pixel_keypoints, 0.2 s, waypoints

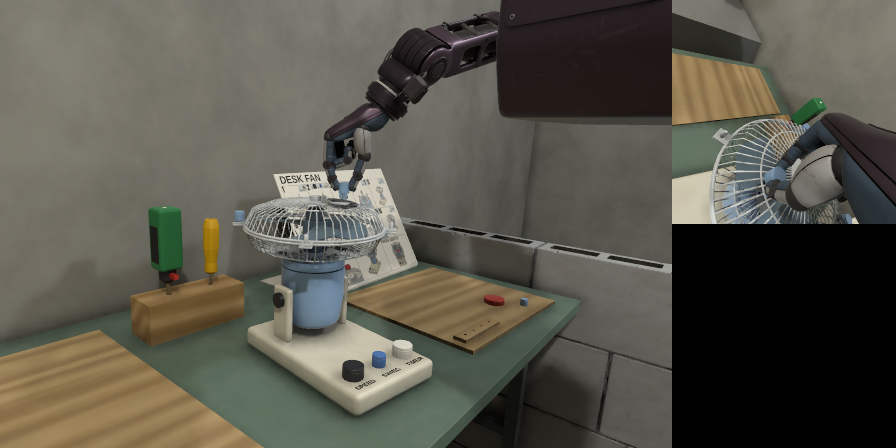R 13 -59 665, -3 98 20, -99 -6 12, 3, tips 13 29 104, 13 51 105, 5 38 52, -8 36 47, -18 35 43. Base. Camera 363, 4 -98 -20

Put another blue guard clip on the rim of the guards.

R477337415481474419467473415t502514495i502486495m500500500r500499501l500500500 B500500500
